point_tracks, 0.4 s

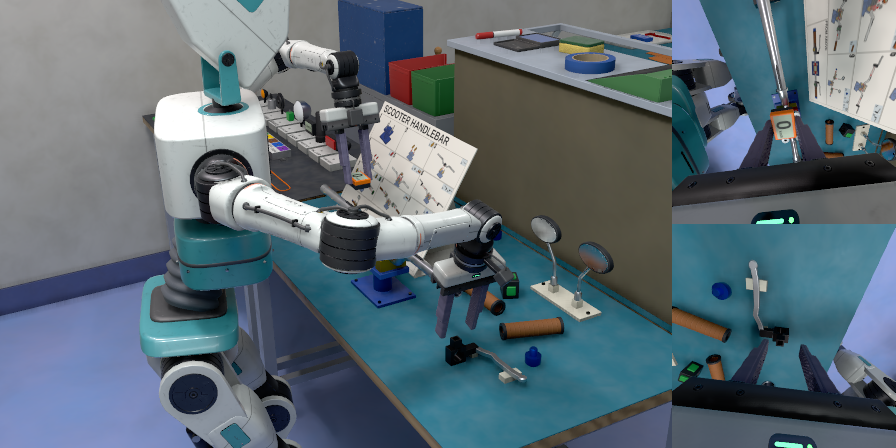R 234 198 1563, -7 78 62, -91 20 -36, 57. L 52 -109 1869, 14 97 19, 93 -20 32, 39. Base. Camera 930, -5 -91 -41
0: (465.5, 279.0, 1.489)
1: (472.1, 319.8, 1.577)
2: (438.1, 329.6, 1.549)
10: (350.0, 124.9, 1.847)
11: (368.7, 173.9, 1.879)
12: (345.6, 178.4, 1.860)
base: (0.000, 0.000, 0.000)

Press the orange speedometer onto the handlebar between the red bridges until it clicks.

0: (465.7, 279.0, 1.489)
1: (472.2, 319.7, 1.576)
2: (438.2, 329.6, 1.549)
10: (365.1, 156.2, 1.808)
11: (382.7, 205.8, 1.838)
12: (363.5, 210.4, 1.821)
